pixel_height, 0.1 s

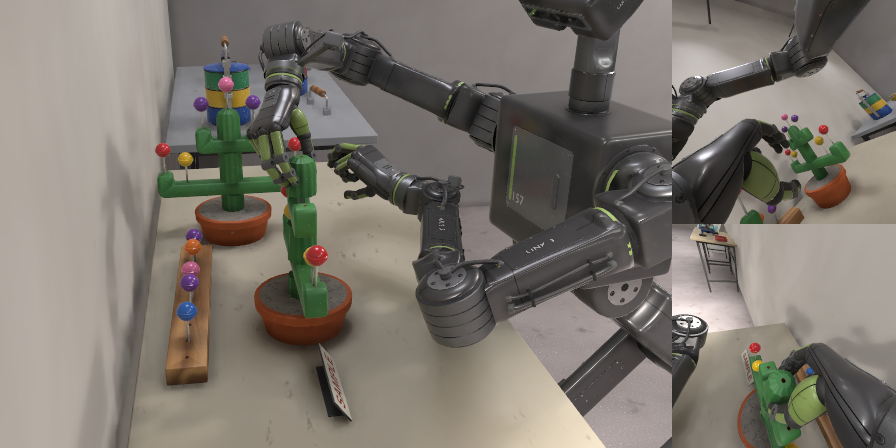R -57 368 1059, 35 92 -20, -53 2 -85, 42, tips 15 17 124, 23 74 126, 6 74 125, -10 42 58, -21 41 53. L 14 453 1273, -66 50 57, 39 87 -31, 49, tips 15 -15 124, 24 -79 125, 7 -79 126, -10 -40 66, -21 -39 60. Base. Camera 640, 0 40 92, 100 0 0

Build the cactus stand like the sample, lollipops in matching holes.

R298176265500500500485t500507499i500496500m500496499r500500499l500500500 L342177187500500500501t500500500m500500500r500499500l500500500 B500500500
